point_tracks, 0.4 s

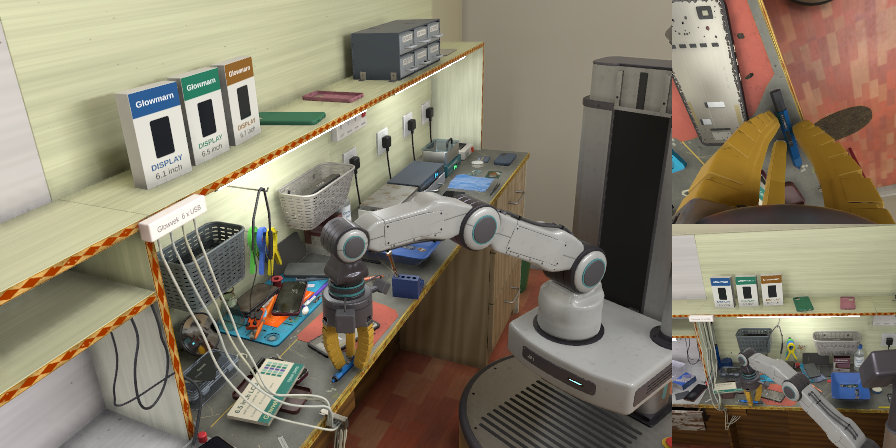R 26 252 1105, 5 92 39, 82 18 -54, 19. Camera 682, -8 -91 -40
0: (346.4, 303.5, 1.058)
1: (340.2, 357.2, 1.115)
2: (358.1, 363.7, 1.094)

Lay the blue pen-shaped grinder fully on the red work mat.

0: (347.0, 275.8, 1.070)
1: (336.8, 331.5, 1.121)
2: (351.8, 337.4, 1.104)
